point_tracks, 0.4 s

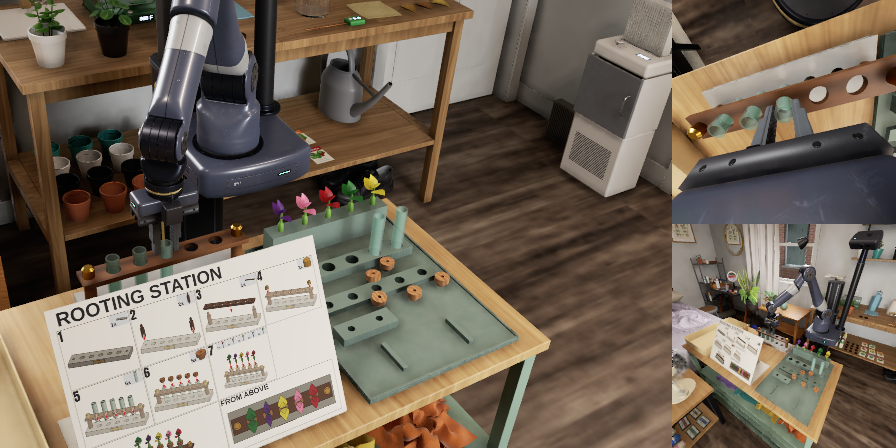R -313 39 1472, -11 81 58, 84 -24 49, 24. Base. Camera 1019, 8 -81 -58
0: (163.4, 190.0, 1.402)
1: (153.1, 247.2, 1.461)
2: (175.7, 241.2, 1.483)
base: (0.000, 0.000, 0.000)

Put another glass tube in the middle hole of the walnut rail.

0: (163.6, 190.2, 1.403)
1: (149.7, 248.3, 1.459)
2: (179.2, 240.5, 1.486)
